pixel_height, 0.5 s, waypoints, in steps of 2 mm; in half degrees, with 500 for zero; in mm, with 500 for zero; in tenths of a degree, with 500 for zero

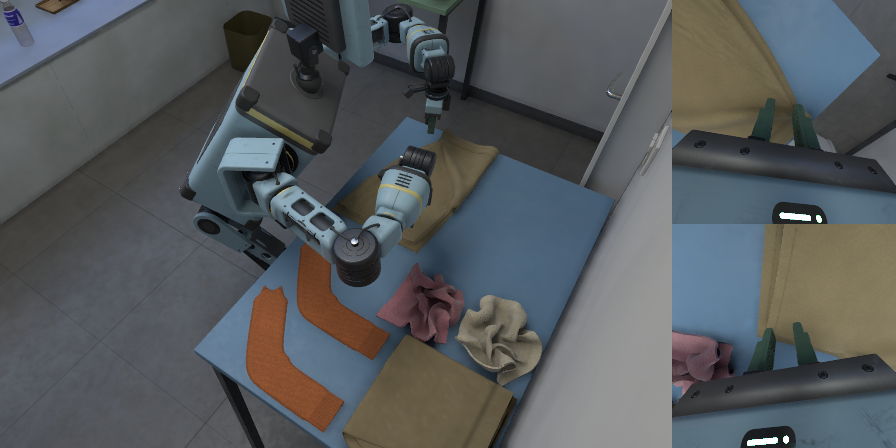R 173 1090 907, -1 100 0, 20 0 98, 25. L 269 1074 1265, 1 100 0, 21 0 98, 25. Base. Camera 1962, -2 77 63, 100 3 0

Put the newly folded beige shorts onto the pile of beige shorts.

R430205432500519500517 L416138438500519500517 B500500500
